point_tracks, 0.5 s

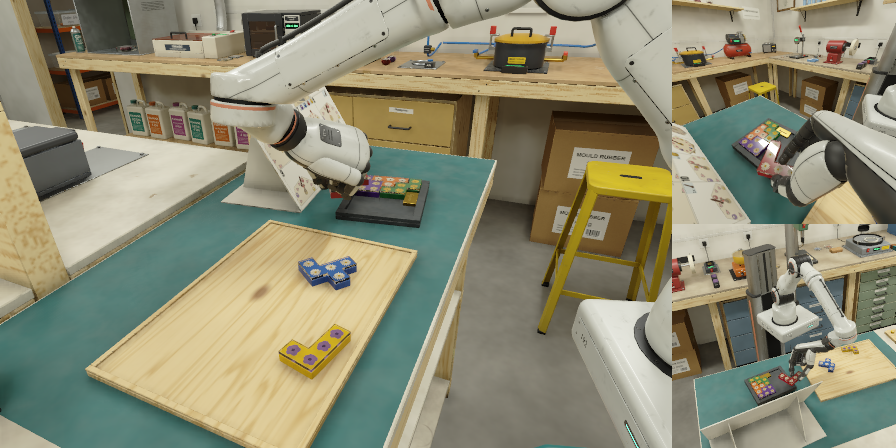R 0 -82 852, -2 45 90, 100 -6 6, 9, tips 21 46 176, 22 87 178, 9 64 89, -14 61 79, -31 60 72. Camera 424, -3 -88 -48
0: (336.7, 141.8, 0.745)
1: (327.6, 180.4, 0.851)
2: (342.5, 179.6, 0.853)
3: (0.021, 0.046, 0.176)
4: (0.022, 0.087, 0.178)
5: (0.009, 0.064, 0.089)
6: (-0.014, 0.061, 0.079)
7: (-0.031, 0.060, 0.072)

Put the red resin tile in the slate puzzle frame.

0: (344.2, 144.4, 0.788)
1: (347.9, 179.9, 0.896)
2: (357.7, 180.6, 0.892)
3: (0.023, 0.065, 0.170)
4: (0.025, 0.067, 0.171)
5: (0.009, 0.063, 0.089)
6: (-0.015, 0.061, 0.079)
